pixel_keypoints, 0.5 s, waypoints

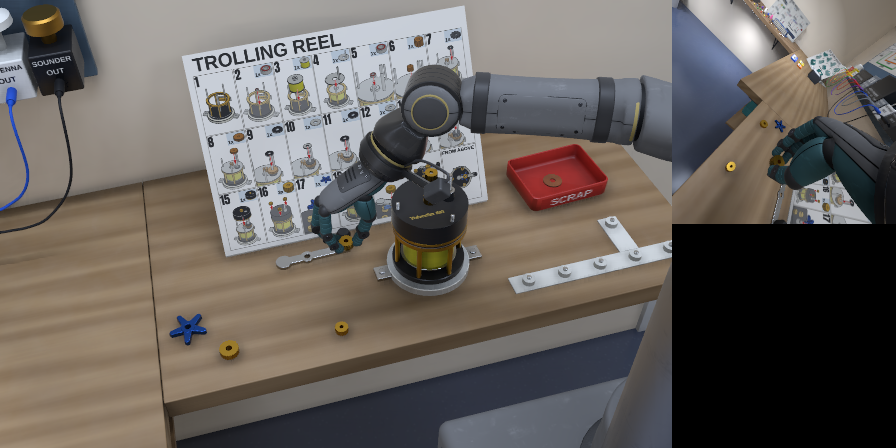R 13 21 944, 6 70 71, -99 13 -5, 10, tips 12 27 104, 20 50 105, 5 50 105. Base. Camera 1658, -6 -71 -70

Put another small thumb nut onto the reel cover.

R603327505605438507594449500t500513496i499495498m500494498 B500500500
